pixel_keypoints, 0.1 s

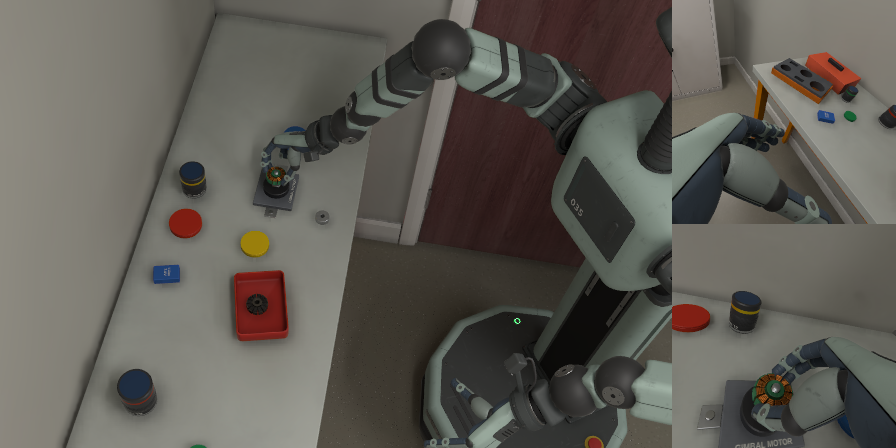R -119 -101 1648, -37 77 53, -74 -58 34, 32, tips 15 15 104, 20 60 105, 4 60 105, -8 37 47. L 162 285 1239, -70 -15 70, 40 -89 21, 81, tips 13 10 103, 18 -89 104, 3 -89 105, -11 -90 102. Base. Camera 2233, 6 -56 -83

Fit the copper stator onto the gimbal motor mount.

R459355507446437508433421505t499524494i499490498m500490497r500500500 L673822500618736500593830500 B500500500
